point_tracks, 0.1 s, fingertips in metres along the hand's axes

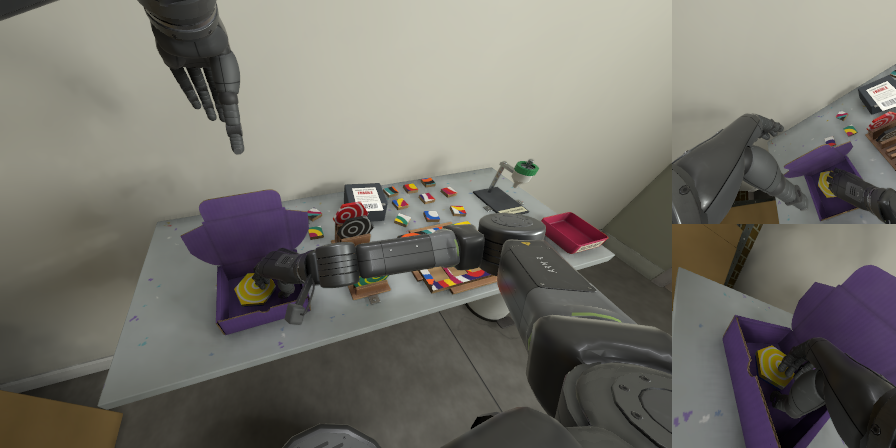R -146 148 574, -26 62 74, -87 -49 10, 31, tips 15 23 124, 21 70 125, 4 69 126, -13 70 122, -28 72 109. L -147 -138 357, -2 73 69, 36 64 -67, 96, tips 15 12 123, 21 -106 124, 4 -106 125, -13 -107 122, -28 -104 102. Base. Camera 545, 2 -73 -69
0: (276.1, 261.2, 0.485)
1: (280.9, 293.3, 0.571)
2: (262.1, 281.8, 0.576)
3 thumb: (0.015, 0.023, 0.124)
4 index: (0.021, 0.070, 0.125)
5 middle: (0.004, 0.069, 0.126)
6 ring: (-0.013, 0.070, 0.122)
7 little: (-0.028, 0.072, 0.109)
10: (203.3, 17.3, 0.275)
11: (235.9, 143.4, 0.318)
12: (229.1, 111.9, 0.396)
13 thumb: (0.015, 0.012, 0.123)
14 index: (0.021, -0.106, 0.124)
15 middle: (0.004, -0.106, 0.125)
16 ring: (-0.013, -0.107, 0.122)
17 little: (-0.028, -0.104, 0.102)
base: (0.000, 0.000, 0.000)

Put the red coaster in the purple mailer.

0: (277.4, 250.8, 0.468)
1: (280.8, 284.1, 0.555)
2: (264.7, 273.9, 0.560)
3 thumb: (0.015, 0.027, 0.124)
4 index: (0.021, 0.065, 0.125)
5 middle: (0.004, 0.063, 0.126)
6 ring: (-0.013, 0.065, 0.122)
7 little: (-0.028, 0.067, 0.109)
10: (203.3, 17.2, 0.275)
11: (235.9, 143.3, 0.318)
12: (229.1, 111.9, 0.396)
